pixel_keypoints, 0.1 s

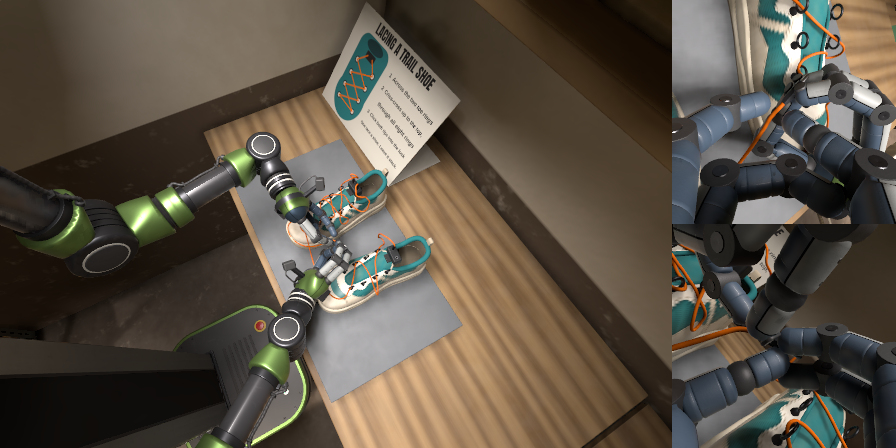R 17 46 717, 62 -77 15, 35 9 -93, 0, tips 0 -6 128, 12 5 131, -12 3 129. L -18 33 716, 63 67 41, 0 52 -85, 0, tips 0 7 145, 12 -17 147, -12 22 98. Base. Camera 800, 0 -41 -91

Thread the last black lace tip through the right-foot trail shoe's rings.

R474591500t500504498i500495497m500497498 L459469505493527505493520505t500500500i500500500m500500500 B500500500
